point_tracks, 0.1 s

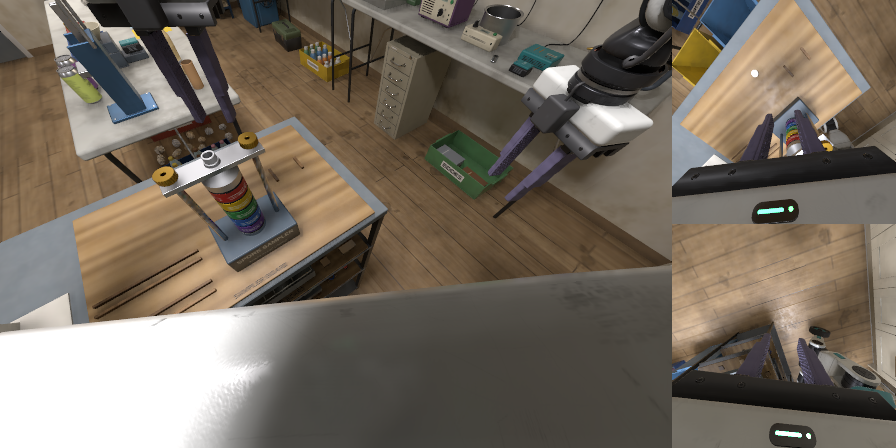R 317 -79 416, 0 50 87, 18 85 -49, 50. L -201 -184 368, 0 50 86, 100 -1 0, 40. Base. Head -6 60. Camera 484, 0 -50 -87
0: (562.0, 123.6, 0.312)
1: (495.3, 166.9, 0.434)
2: (516.3, 195.6, 0.399)
10: (164.6, 16.2, 0.265)
11: (230.9, 111.0, 0.368)
12: (194.6, 111.3, 0.368)
base: (0.000, 0.000, 0.000)
head: (-0.101, 1.051)

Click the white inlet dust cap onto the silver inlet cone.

0: (562.1, 123.6, 0.312)
1: (495.3, 166.8, 0.434)
2: (516.4, 195.6, 0.399)
10: (172.9, 45.6, 0.309)
11: (230.3, 119.9, 0.417)
12: (196.8, 125.7, 0.409)
